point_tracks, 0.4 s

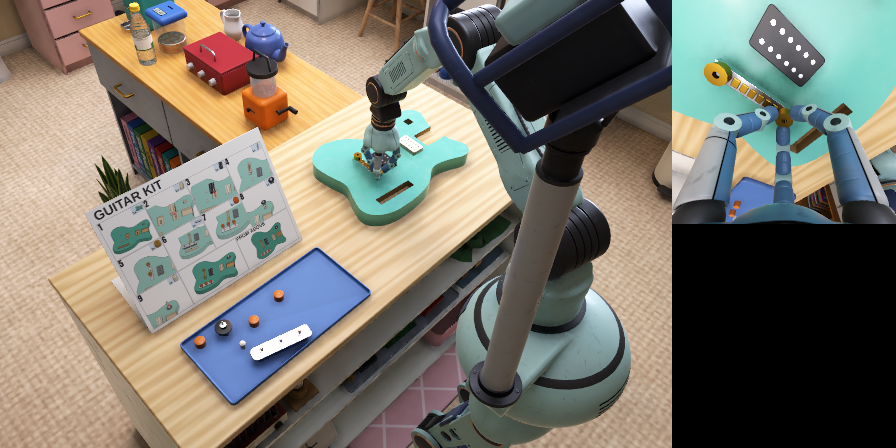R 112 -143 1531, -2 67 74, 75 50 -44, 18, tips 0 -16 146, 14 8 147, -16 8 147. Base. Camera 1105, 1 -68 -74
0: (381.2, 132.4, 1.442)
1: (372.2, 165.0, 1.540)
2: (383.4, 171.6, 1.523)
3: (0.000, -0.016, 0.146)
4: (0.014, 0.008, 0.147)
5: (-0.016, 0.008, 0.147)
base: (0.000, 0.000, 0.000)

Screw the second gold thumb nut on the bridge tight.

0: (381.1, 132.0, 1.440)
1: (369.0, 168.5, 1.528)
2: (386.0, 167.7, 1.531)
3: (0.000, -0.020, 0.146)
4: (0.018, 0.009, 0.146)
5: (-0.018, 0.009, 0.147)
